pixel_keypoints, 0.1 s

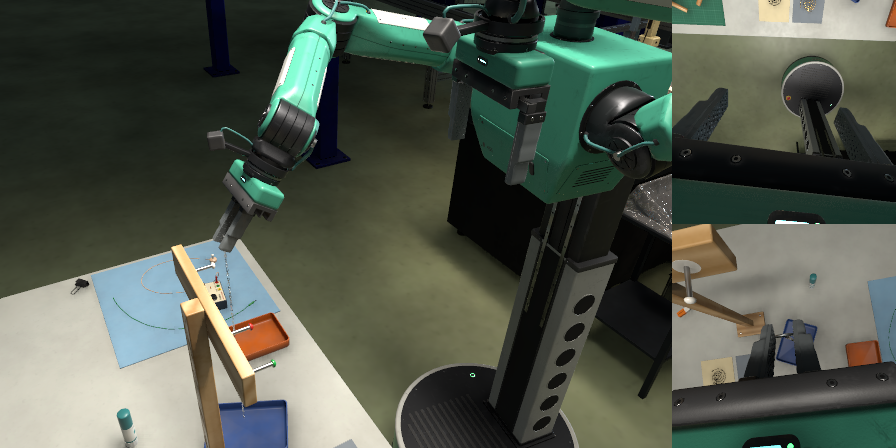R -181 26 893, -51 83 21, -50 -48 72, 19. L 174 -87 642, -2 83 55, -36 -52 77, 110. Camera 1781, 2 -83 -55

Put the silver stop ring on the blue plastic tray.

R425448515393547519386533511 L662267523614383519676454522
